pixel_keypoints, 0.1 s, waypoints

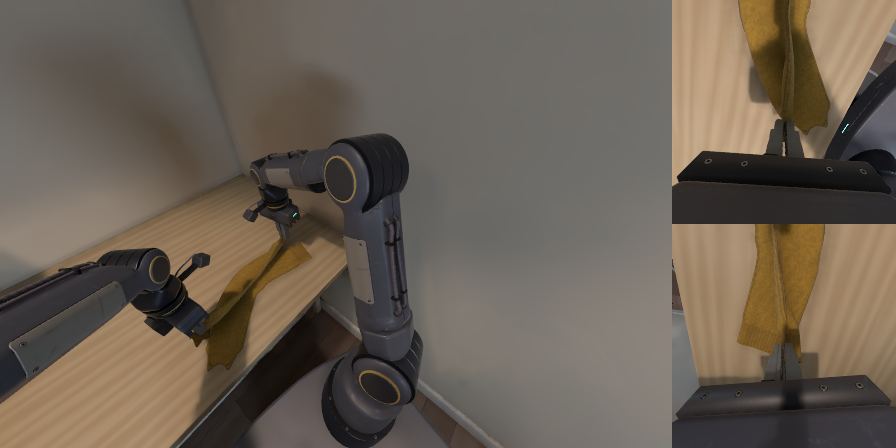R -161 31 697, 0 71 71, -88 -34 34, 3. L -307 230 499, 0 71 71, 88 34 -34, 3. Base. Head -40 45. Camera 723, 0 -70 -71

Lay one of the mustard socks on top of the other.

R453489519461531519457529514 L354643525381677523376671519 B500500500 E504501
